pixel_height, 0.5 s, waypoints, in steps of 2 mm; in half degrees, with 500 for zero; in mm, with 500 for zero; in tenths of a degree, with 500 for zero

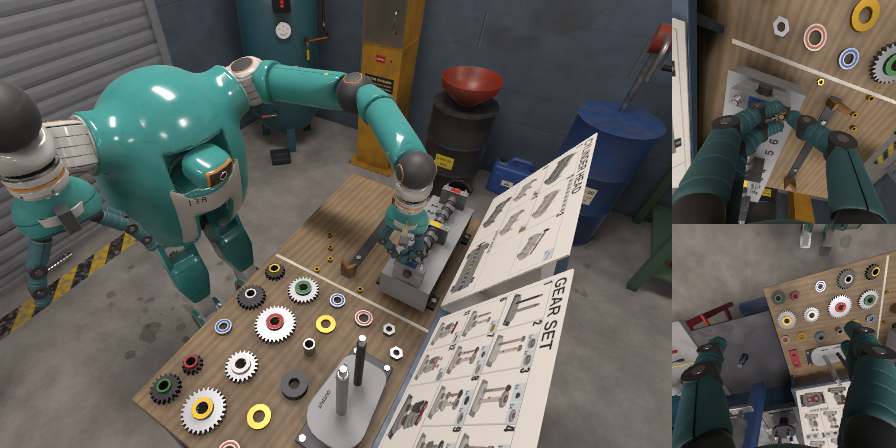R -337 424 348, 0 100 0, 69 -1 73, 126, tips 0 -75 146, 12 74 147, -12 74 147. L 151 652 575, -1 100 0, -96 -1 27, 2, tips 0 11 145, 12 -9 146, -12 -7 146. Base. Camera 1629, 1 70 72, 100 -1 0

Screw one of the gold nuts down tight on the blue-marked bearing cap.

R097265602 L399252489499588501498t500492496i500505498m500505498 B500500500
